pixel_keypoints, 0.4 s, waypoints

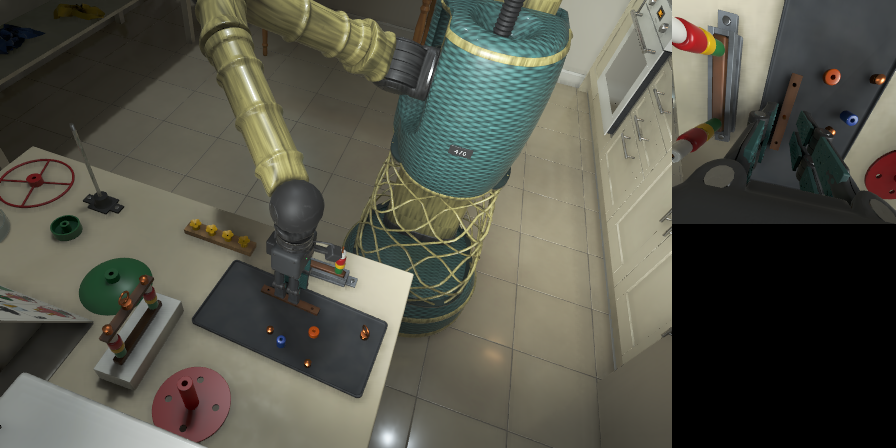R -88 123 888, -11 65 75, -38 67 -64, 28. Base. Camera 818, 11 -65 -75

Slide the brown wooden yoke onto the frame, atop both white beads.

R457553534 B500500500
